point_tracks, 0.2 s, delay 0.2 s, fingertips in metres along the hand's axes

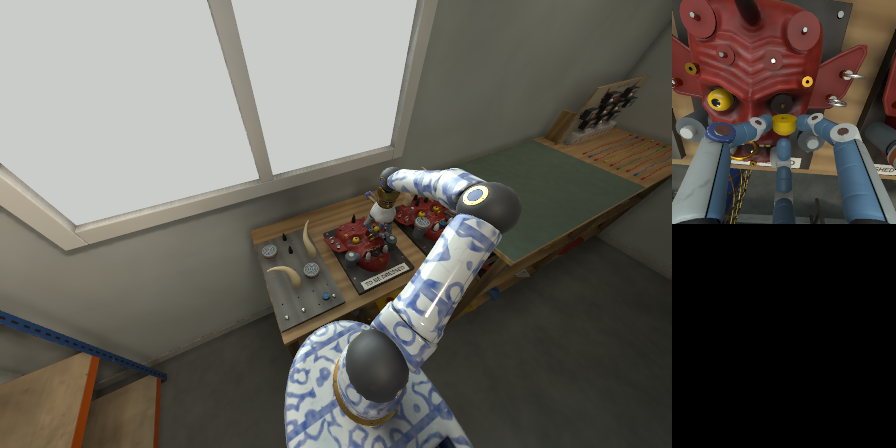R 165 26 879, -3 65 76, 100 -1 5, 26, tips 0 -22 147, 19 12 147, -17 10 145. Base. Camera 1613, 0 -69 -72
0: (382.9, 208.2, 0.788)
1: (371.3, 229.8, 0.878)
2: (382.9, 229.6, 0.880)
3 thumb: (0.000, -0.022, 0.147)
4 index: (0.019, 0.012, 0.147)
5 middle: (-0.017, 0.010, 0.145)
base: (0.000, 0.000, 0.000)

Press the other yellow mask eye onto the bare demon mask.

0: (378.0, 202.1, 0.768)
1: (370.2, 225.8, 0.856)
2: (378.2, 225.2, 0.857)
3 thumb: (0.000, -0.017, 0.145)
4 index: (0.015, 0.006, 0.145)
